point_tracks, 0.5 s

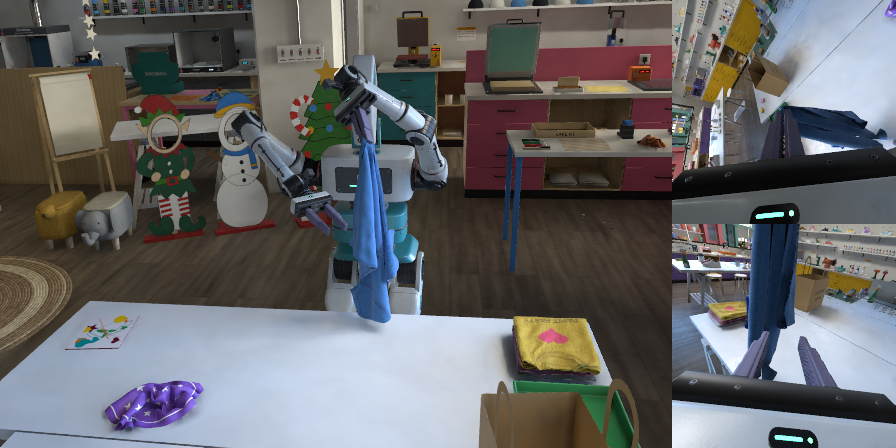R -2 12 1876, 53 52 -67, -84 22 -49, 50. L 83 -228 1703, 20 80 -57, -65 54 53, 3. Base. Camera 1725, -4 -93 -35
0: (314.1, 206.8, 1.956)
1: (344.1, 224.3, 1.893)
2: (324.5, 229.6, 1.858)
10: (355.8, 109.2, 1.771)
11: (362.6, 142.2, 1.709)
12: (368.3, 137.0, 1.697)
base: (0.000, 0.000, 0.000)

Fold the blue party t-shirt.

0: (314.1, 206.8, 1.956)
1: (344.0, 224.3, 1.893)
2: (324.5, 229.6, 1.859)
10: (355.8, 109.2, 1.771)
11: (362.4, 142.3, 1.709)
12: (368.4, 136.8, 1.696)
